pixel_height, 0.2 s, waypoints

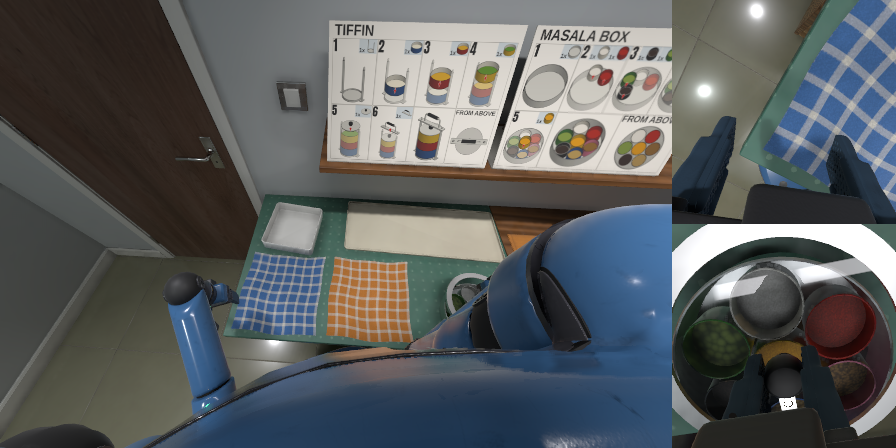R 457 761 217, 0 100 0, 100 0 -7, 27. L -348 748 211, -4 99 14, 96 0 28, 70. Base. Camera 853, 0 83 56, 100 0 0

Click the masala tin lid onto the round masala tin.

R481309091499500500487 L222302105 B500500500
